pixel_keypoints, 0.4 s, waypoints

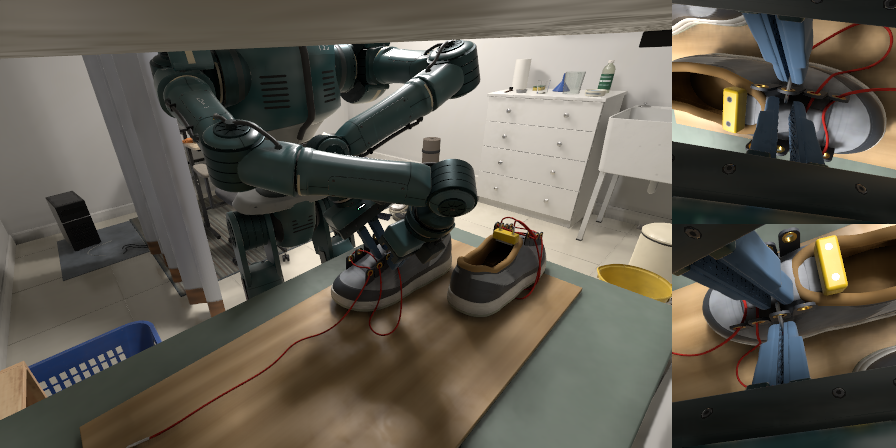R 110 67 620, -20 55 81, 83 -34 44, 2. L 84 46 646, 48 77 43, -78 59 -20, 12. Base. Camera 447, -6 -89 -45

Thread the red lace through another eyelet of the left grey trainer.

R584498505553554506560548502 L515460500537543499549528499 B500500500
